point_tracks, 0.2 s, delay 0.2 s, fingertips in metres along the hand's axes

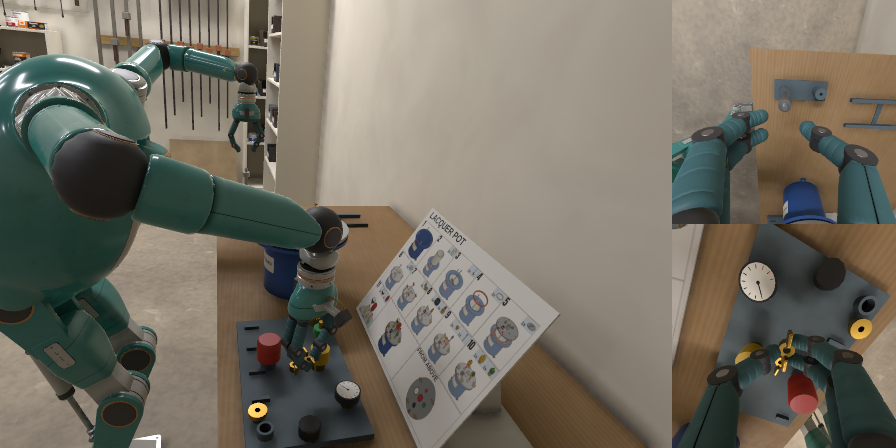R -45 226 728, -8 93 37, -72 20 -66, 7, tips 0 -12 145, 12 15 147, -12 10 146. L -304 -259 1429, -9 93 37, 97 -1 26, 34, tips 0 26 145, 12 -25 147, -12 -25 146. Base. Camera 561, 9 -93 -37
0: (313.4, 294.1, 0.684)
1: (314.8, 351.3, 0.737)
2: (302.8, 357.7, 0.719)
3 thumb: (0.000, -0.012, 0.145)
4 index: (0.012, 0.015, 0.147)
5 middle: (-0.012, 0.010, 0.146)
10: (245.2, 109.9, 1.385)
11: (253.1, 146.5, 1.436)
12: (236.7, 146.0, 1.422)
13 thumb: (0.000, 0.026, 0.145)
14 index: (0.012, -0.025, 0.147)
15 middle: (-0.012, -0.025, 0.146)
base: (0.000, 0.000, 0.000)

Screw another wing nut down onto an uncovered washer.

0: (302.3, 244.9, 0.736)
1: (302.7, 302.4, 0.786)
2: (293.9, 305.6, 0.773)
3 thumb: (0.000, -0.005, 0.143)
4 index: (0.012, 0.007, 0.144)
5 middle: (-0.012, 0.006, 0.145)
10: (245.2, 110.0, 1.385)
11: (253.1, 146.6, 1.436)
12: (236.8, 146.1, 1.422)
13 thumb: (0.000, 0.026, 0.146)
14 index: (0.012, -0.025, 0.146)
